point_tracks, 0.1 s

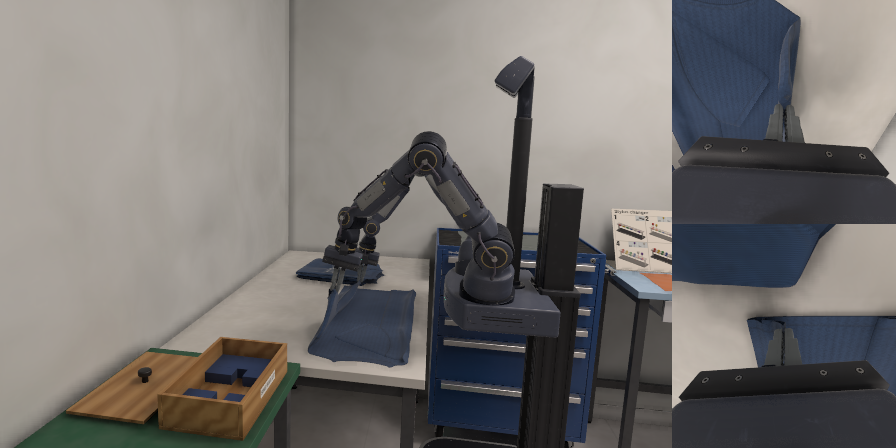R 100 225 2048, -19 96 20, 96 22 -15, 2. L -1 195 1537, -22 95 20, -96 -26 14, 3. Base. Camera 614, 2 -99 -17
0: (365.3, 249.9, 2.025)
1: (356.8, 277.0, 2.050)
2: (362.0, 278.3, 2.046)
10: (343.4, 249.7, 1.513)
11: (331.0, 285.3, 1.539)
12: (338.2, 287.4, 1.535)
base: (0.000, 0.000, 0.000)

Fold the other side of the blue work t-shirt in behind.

0: (365.2, 249.9, 2.025)
1: (357.0, 277.2, 2.050)
2: (361.7, 278.3, 2.047)
10: (343.2, 249.8, 1.513)
11: (331.0, 285.5, 1.539)
12: (337.6, 287.4, 1.536)
base: (-0.019, 0.000, 0.002)
